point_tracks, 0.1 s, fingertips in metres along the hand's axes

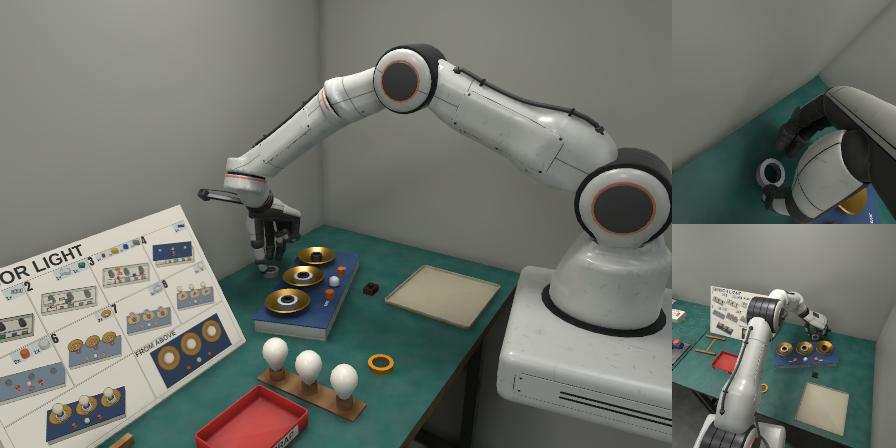R -168 88 1262, 1 93 37, 26 -36 89, 50, tips 21 31 177, 34 102 178, 9 102 178, -14 57 94, -30 55 85. Base. Camera 594, -1 -93 -37
0: (265.0, 213.6, 1.217)
1: (262.7, 264.3, 1.231)
2: (273.2, 252.4, 1.293)
3 thumb: (0.021, 0.031, 0.177)
4 index: (0.034, 0.102, 0.178)
5 middle: (0.009, 0.102, 0.178)
6 ring: (-0.014, 0.057, 0.094)
7 little: (-0.030, 0.055, 0.085)
base: (0.000, 0.000, 0.000)

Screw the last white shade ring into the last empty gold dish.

0: (265.3, 218.6, 1.222)
1: (262.8, 269.0, 1.236)
2: (273.3, 257.0, 1.298)
6 ring: (-0.014, 0.058, 0.093)
7 little: (-0.030, 0.055, 0.084)
